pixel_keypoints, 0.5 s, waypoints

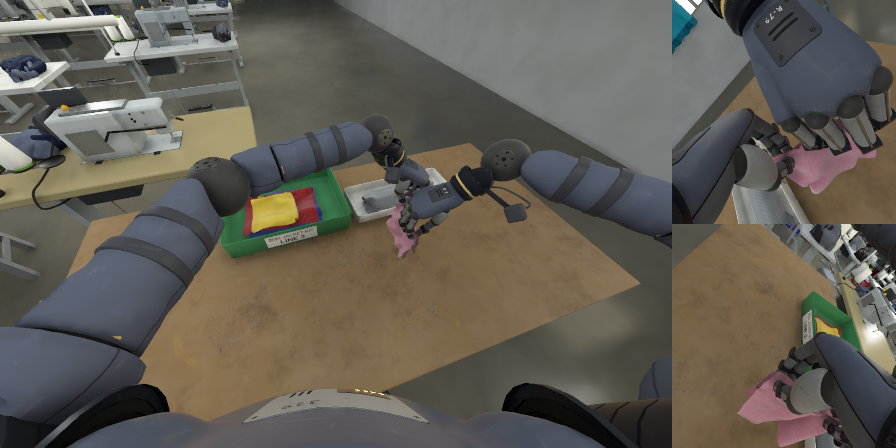R 194 21 540, -2 61 79, -100 3 -5, 0, tips 16 44 122, 21 59 125, 4 57 125, -13 54 122, -27 55 109. L 189 -59 603, 2 61 79, -100 6 -2, 0, tips 16 -44 122, 21 -58 125, 5 -59 124, -13 -55 122, -27 -58 109. Base. Head 0 52. Camera 618, 0 -61 -79

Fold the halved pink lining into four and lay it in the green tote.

R587443457574497471566498470t501512495i499489496m500497499r500499500l500500500 L571397462557453473561452473t501489496i499509497m500503499r500500500l500499500 B500500500
